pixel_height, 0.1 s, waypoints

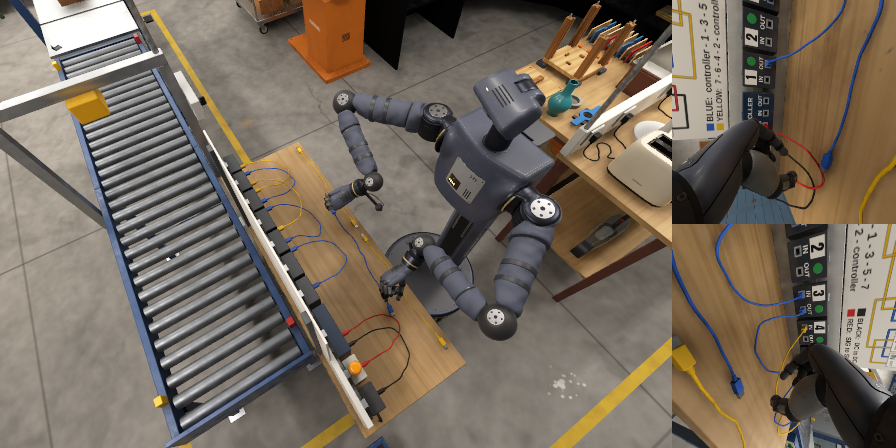R -40 1134 743, -44 76 48, -74 -1 -67, 14, tips 15 26 125, 15 67 126, 6 43 74, -10 40 66, -21 39 59. L 171 1133 346, 5 75 -66, 99 3 10, 14, tips 15 -26 124, 15 -67 126, 7 -43 74, -10 -40 66, -21 -39 60. Base. Camera 1227, -2 87 49, 100 2 0

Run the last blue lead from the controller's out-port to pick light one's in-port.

R334204052501531500499t500500500i500500500m500500500r500500500l500501499 L392301053499471498501t500500500i500500500m500500500r500501499l500500500 B500500500
